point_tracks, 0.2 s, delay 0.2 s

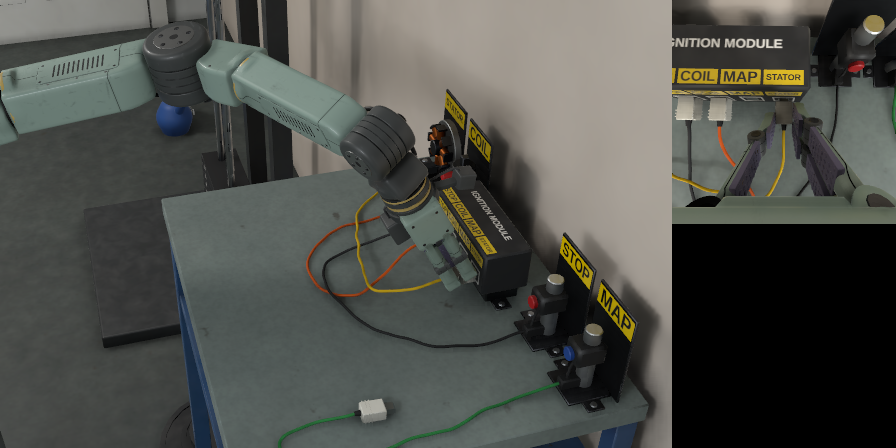R 159 58 1298, 45 63 64, 30 57 -77, 21. Camera 883, 0 -81 -59
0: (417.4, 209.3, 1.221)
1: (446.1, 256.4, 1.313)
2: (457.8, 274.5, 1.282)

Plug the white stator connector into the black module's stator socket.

0: (421.5, 208.8, 1.225)
1: (454.3, 260.0, 1.309)
2: (460.0, 268.9, 1.293)
